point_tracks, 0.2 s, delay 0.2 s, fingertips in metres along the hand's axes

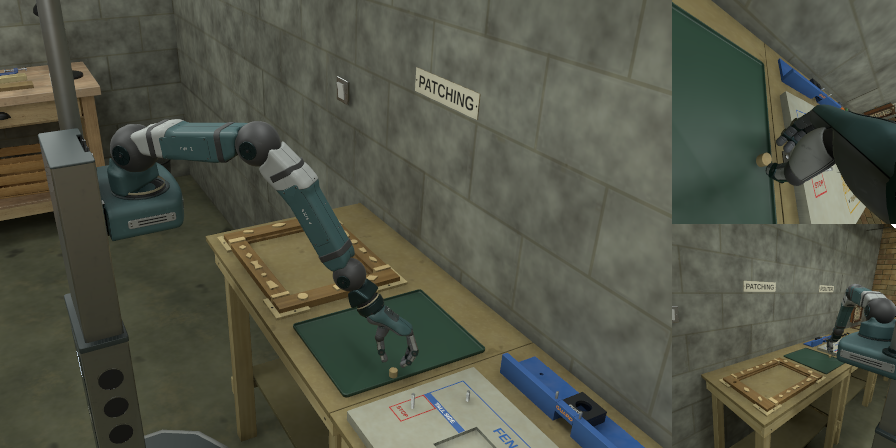R 137 316 1616, -3 94 34, 98 10 -19, 30, tips 15 25 124, 21 69 126, 4 69 125. Base. Camera 1073, 0 -89 -46
0: (396.6, 311.4, 1.576)
1: (382.8, 355.7, 1.621)
2: (403.8, 358.7, 1.611)
3 thumb: (0.015, 0.025, 0.124)
4 index: (0.021, 0.069, 0.126)
5 middle: (0.004, 0.069, 0.125)
base: (0.000, 0.000, 0.000)

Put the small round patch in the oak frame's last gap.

0: (396.0, 320.9, 1.588)
1: (382.6, 364.5, 1.633)
2: (403.2, 367.4, 1.624)
